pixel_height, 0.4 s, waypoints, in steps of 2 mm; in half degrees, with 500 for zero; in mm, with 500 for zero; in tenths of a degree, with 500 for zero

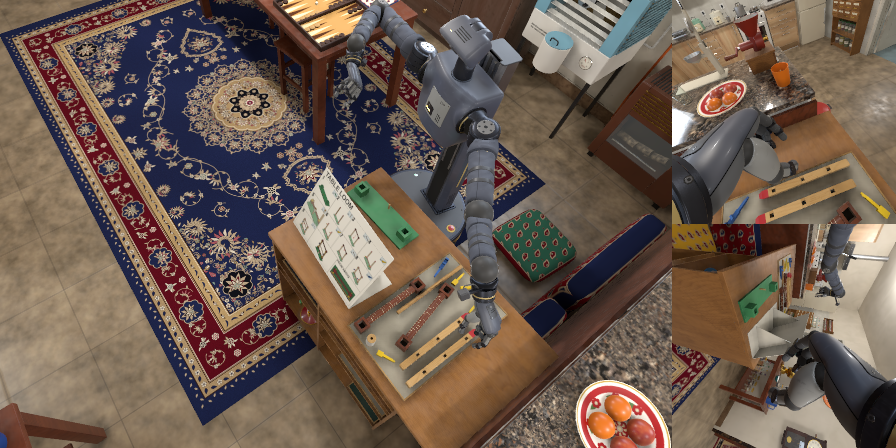R 74 1240 1291, -64 57 -52, 63 0 -78, 30, tips 15 16 124, 15 78 125, 6 43 74, -10 40 66, -21 39 60. L 432 1213 330, -30 93 -22, -60 0 80, 22, tips 15 -21 125, 15 -72 126, 6 -43 74, -10 -40 66, -22 -39 59. Base. Camera 1499, 4 87 50, 100 -4 0

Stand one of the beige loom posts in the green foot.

R341098129500500500501t499499500i500500500m500500500r500500500l500500500 L450349069500502500499t500500500i500500500m500500500r500500499l500500500 B500500500
